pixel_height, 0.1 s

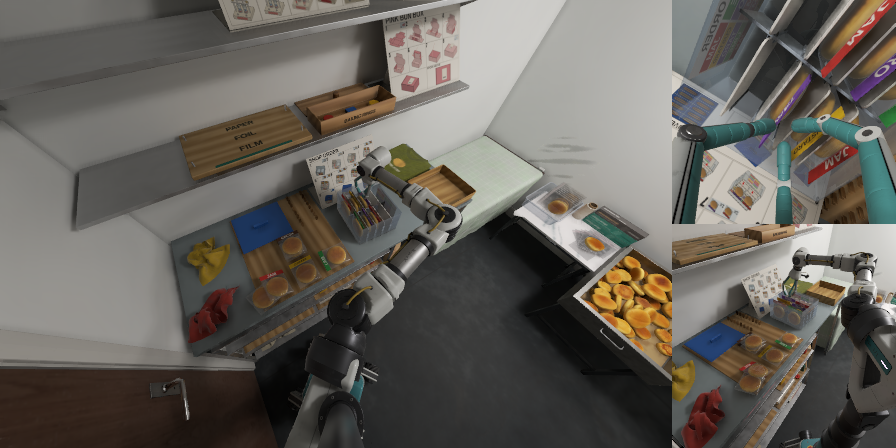R 137 888 781, -12 97 23, -84 3 -54, 20, tips 0 -17 200, 14 8 200, -14 8 199. Base. Head -68 56. Camera 1054, 0 84 55, 100 0 0

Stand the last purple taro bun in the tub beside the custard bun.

R362192163494502497501t500501500i500500500m500500500 B500500500 E501500
